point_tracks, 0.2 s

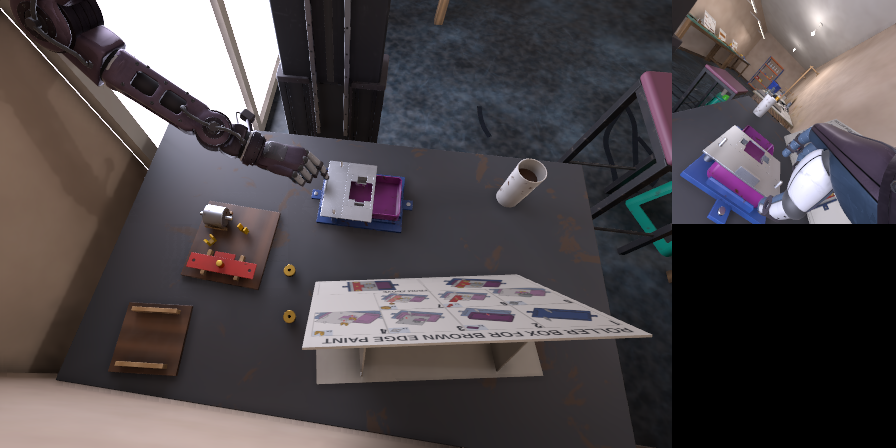R -53 -97 696, 44 46 77, 87 -1 -49, 37, tips 13 6 104, 13 74 106, 5 37 63, -9 34 56, -18 33 50. Base. Camera 694, -1 -42 -91
0: (275.9, 138.1, 0.603)
1: (298.0, 177.2, 0.710)
2: (321.1, 174.9, 0.682)
3: (0.013, 0.006, 0.104)
4: (0.013, 0.074, 0.106)
5: (0.005, 0.037, 0.063)
6: (-0.009, 0.034, 0.056)
7: (-0.018, 0.033, 0.050)
base: (0.000, 0.000, 0.000)

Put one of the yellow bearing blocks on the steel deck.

0: (258.9, 145.0, 0.585)
1: (279.9, 183.8, 0.692)
2: (297.8, 185.4, 0.674)
3: (0.013, 0.016, 0.104)
4: (0.013, 0.065, 0.105)
5: (0.005, 0.036, 0.063)
6: (-0.009, 0.033, 0.056)
